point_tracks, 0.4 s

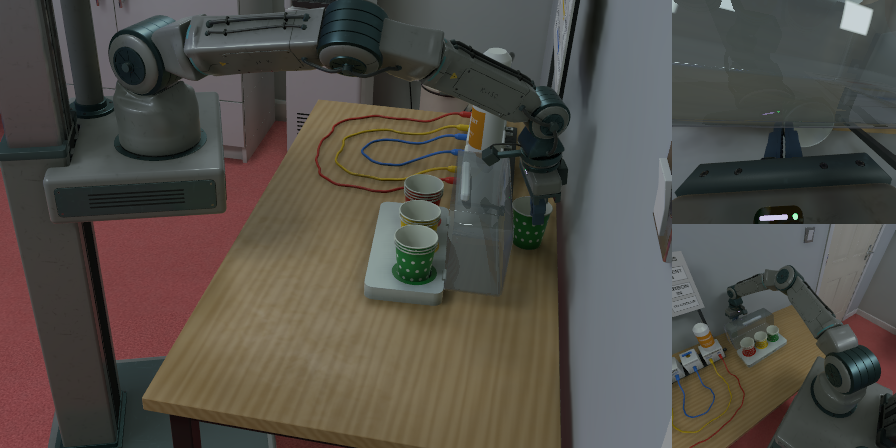R 367 -14 1495, 11 76 65, -5 -64 76, 3. Base. Camera 856, 2 -85 -53
0: (539.5, 162.3, 1.418)
1: (537.9, 219.2, 1.486)
2: (534.8, 211.1, 1.504)
base: (0.000, 0.000, 0.000)

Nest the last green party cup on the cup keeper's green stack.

0: (541.2, 145.3, 1.398)
1: (540.4, 203.4, 1.467)
2: (538.2, 196.4, 1.483)
